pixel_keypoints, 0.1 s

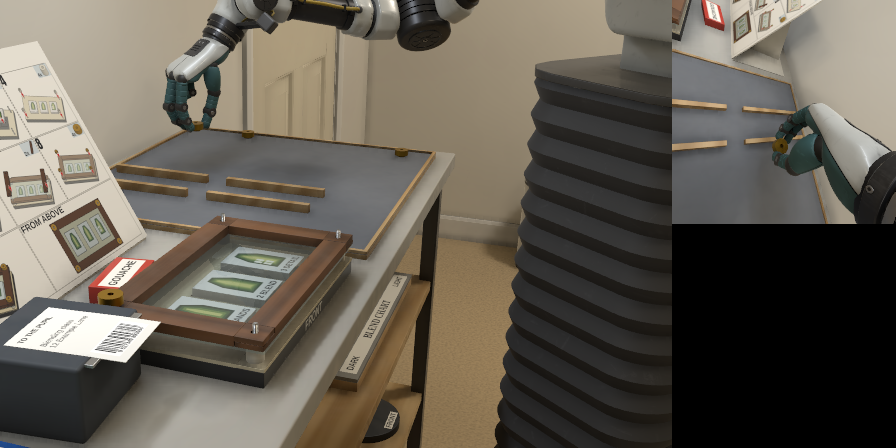R -236 -172 1373, -4 94 35, -77 20 -61, 18, tips 15 29 124, 24 62 125, 6 63 125, -10 42 56, -22 42 51. Base. Camera 434, 3 -94 -35

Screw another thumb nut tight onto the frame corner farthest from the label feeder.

R360243476367352475356355479t501509498i499495499m500496499r500500501l501499501 B500500500
